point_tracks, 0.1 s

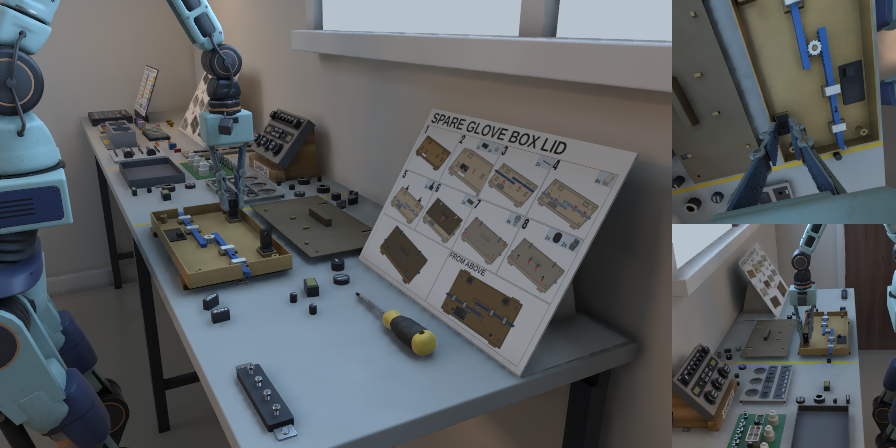R -219 -52 1241, 2 94 33, -90 15 -40, 19. Base. Camera 422, -1 -94 -33
0: (226.5, 141.7, 1.201)
1: (239.8, 197.0, 1.248)
2: (221.8, 199.5, 1.233)
base: (0.000, 0.000, 0.000)

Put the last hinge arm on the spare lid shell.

0: (226.6, 142.2, 1.201)
1: (242.1, 197.1, 1.251)
2: (219.5, 200.3, 1.231)
